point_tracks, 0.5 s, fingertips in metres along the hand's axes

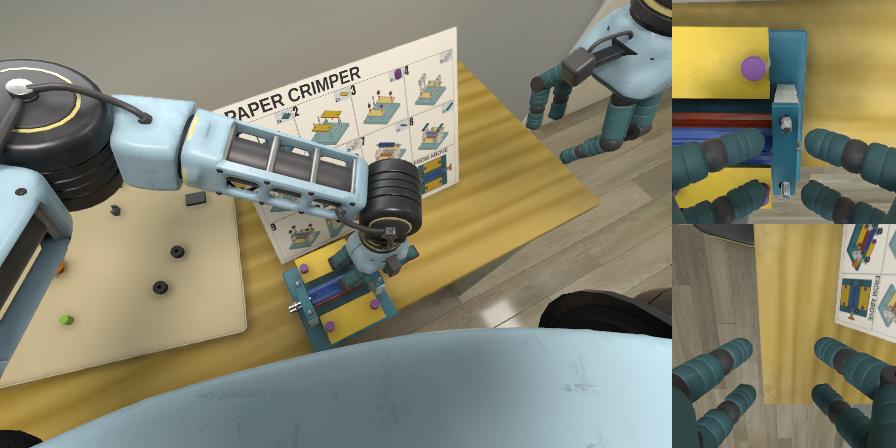R 273 -112 389, 0 45 89, -45 -80 40, 40, tips 19 -28 131, 19 28 131, -19 28 131, -19 -28 132. L 59 73 550, 0 45 89, 90 -38 19, 21, tips 19 19 109, 19 -19 109, -19 -18 109, -19 18 109. Base. Head -13 63. Camera 602, 0 -45 -89
0: (650.5, 31.1, 0.282)
1: (582.9, 147.0, 0.377)
2: (546.2, 112.8, 0.401)
3 thumb: (0.019, -0.028, 0.131)
4 index: (0.019, 0.028, 0.131)
5 middle: (-0.019, 0.028, 0.131)
6 ring: (-0.019, -0.028, 0.132)
10: (378.4, 237.1, 0.443)
11: (380.5, 261.4, 0.554)
12: (359.1, 271.4, 0.546)
13 thumb: (0.019, 0.019, 0.109)
14 index: (0.019, -0.019, 0.109)
15 middle: (-0.019, -0.018, 0.109)
16 ring: (-0.019, 0.018, 0.109)
base: (0.000, 0.000, 0.000)
head: (-0.221, 1.101)

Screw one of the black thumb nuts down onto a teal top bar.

0: (650.6, 31.1, 0.282)
1: (582.9, 146.9, 0.377)
2: (546.3, 112.9, 0.401)
10: (382.0, 223.3, 0.407)
11: (383.7, 252.2, 0.518)
12: (360.5, 262.9, 0.510)
